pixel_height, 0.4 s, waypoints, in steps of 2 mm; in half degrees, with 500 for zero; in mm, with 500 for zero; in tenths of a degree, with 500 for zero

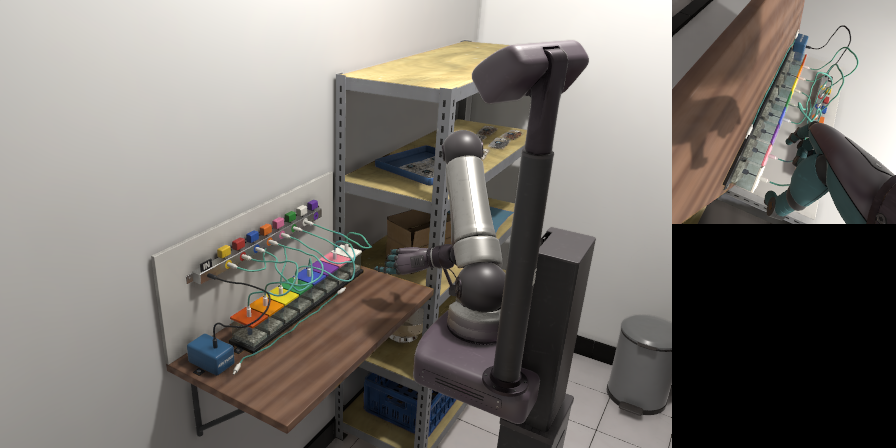R 173 870 1632, -45 39 80, -88 -2 -48, 51, tips 16 5 122, 14 98 125, 7 44 74, -10 40 66, -21 39 60. Base. Camera 1854, 0 41 91, 100 0 0

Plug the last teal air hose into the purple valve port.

R384287484461467470514t499488503i501504500m500500500r500500500l501500500 B500500500
